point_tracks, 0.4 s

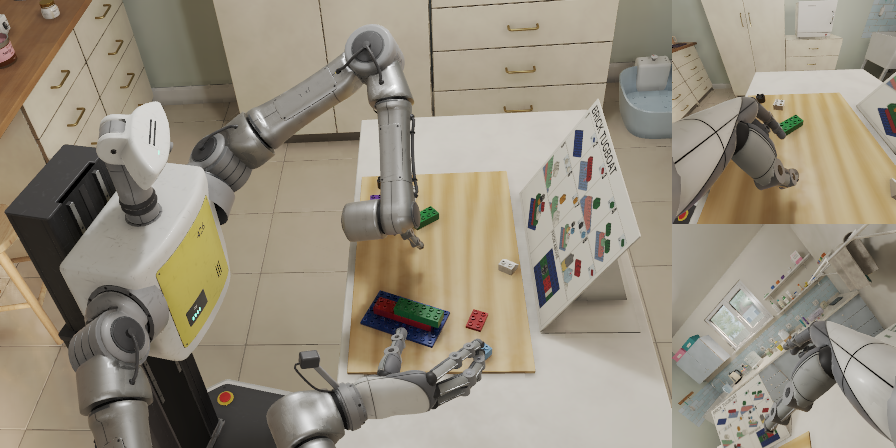R 145 169 1086, 52 -52 68, 84 16 -52, 104, tips 9 -10 133, 25 112 135, 7 113 135, -11 113 131. L 172 18 1628, 62 51 60, 19 65 -74, 34, tips 13 -16 134, 17 -85 135, 7 -47 80, -11 -43 71. Camera 1216, -11 -73 -68
0: (397.2, 396.5, 1.005)
1: (398.1, 330.2, 1.118)
2: (475.9, 350.6, 1.053)
3: (0.009, -0.010, 0.133)
4: (0.025, 0.112, 0.135)
5: (0.007, 0.113, 0.135)
6: (-0.011, 0.113, 0.131)
10: (382.3, 202.1, 1.555)
11: (417.8, 239.4, 1.608)
12: (411.2, 223.1, 1.648)
13: (0.013, -0.016, 0.134)
14: (0.017, -0.085, 0.135)
15: (0.007, -0.047, 0.080)
16: (-0.011, -0.043, 0.071)

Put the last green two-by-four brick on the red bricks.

0: (397.1, 395.9, 1.005)
1: (398.0, 329.8, 1.119)
2: (475.8, 350.1, 1.054)
10: (385.0, 186.5, 1.607)
11: (419.3, 216.5, 1.674)
12: (406.4, 203.3, 1.711)
15: (0.007, -0.047, 0.079)
